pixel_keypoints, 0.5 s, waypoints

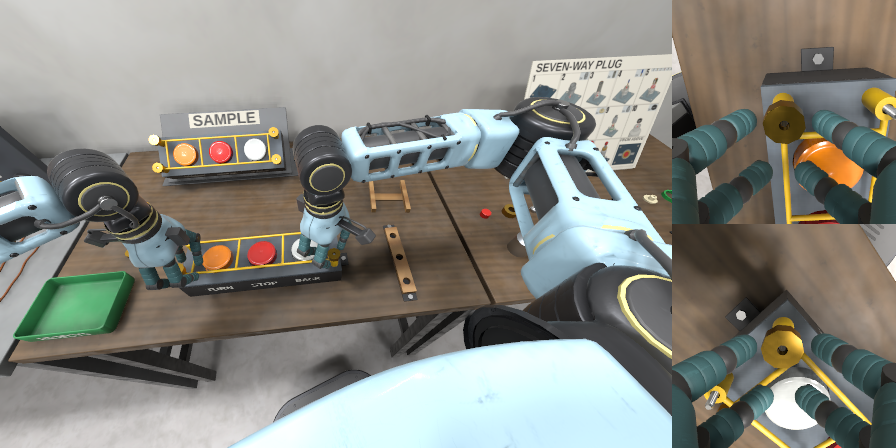R -19 50 500, 0 59 80, -56 66 -49, 33, tips 18 -24 131, 19 25 131, -19 15 129, -19 -15 129. L -284 84 474, 0 59 81, -5 -81 59, 34, tips 19 25 131, 19 -25 132, -19 -15 129, -19 15 129. Base. Camera 527, 0 -60 -80

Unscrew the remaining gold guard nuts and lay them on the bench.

R501474510512538471491526545t500499500i500499500m500509502r500491502 L297528473356573454323585504t500500500i500500500m500491502r500509502 B500500500
